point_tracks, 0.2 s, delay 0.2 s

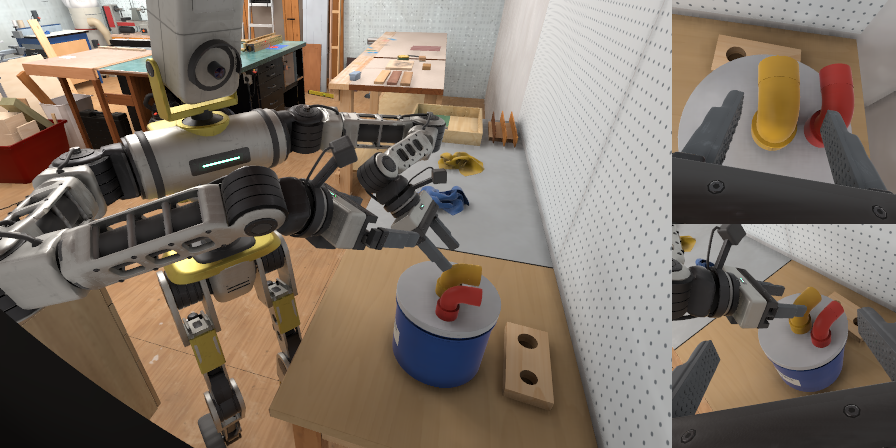R 63 -6 541, 72 8 69, 59 44 -67, 110. L 217 57 722, 67 74 9, -44 49 -75, 62. Base. Camera 732, -1 -83 -56
0: (316.0, 209.7, 0.459)
1: (350.9, 200.6, 0.585)
2: (411.1, 239.9, 0.497)
10: (406.8, 206.7, 0.711)
11: (442.2, 264.9, 0.692)
12: (451.3, 241.3, 0.753)
base: (0.000, 0.000, 0.000)

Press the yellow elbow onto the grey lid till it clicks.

0: (316.1, 209.5, 0.459)
1: (351.0, 200.5, 0.585)
2: (411.2, 239.7, 0.497)
10: (417.7, 168.2, 0.686)
11: (451.9, 229.8, 0.660)
12: (464.3, 207.1, 0.726)
